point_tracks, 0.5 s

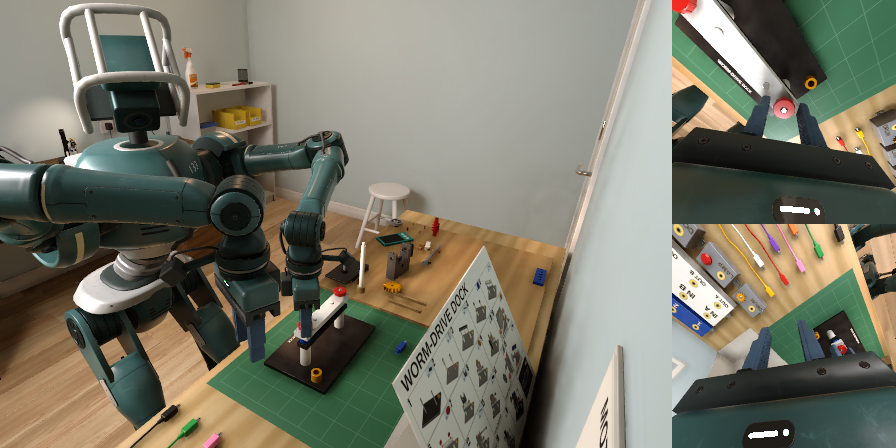R -122 167 576, -2 91 42, -56 -36 75, 38. L -61 197 810, -3 90 43, 14 43 -89, 38. Base. Camera 637, 3 -91 -42
0: (242.9, 267.9, 0.526)
1: (257.4, 353.3, 0.554)
2: (240.9, 329.8, 0.597)
10: (303.8, 270.6, 0.759)
11: (305.3, 332.0, 0.784)
12: (303.2, 313.1, 0.836)
base: (0.000, 0.000, 0.000)

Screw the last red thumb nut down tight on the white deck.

0: (243.0, 267.8, 0.526)
1: (257.6, 353.2, 0.555)
2: (241.0, 329.7, 0.598)
10: (304.3, 270.5, 0.759)
11: (305.1, 329.0, 0.792)
12: (304.3, 315.6, 0.829)
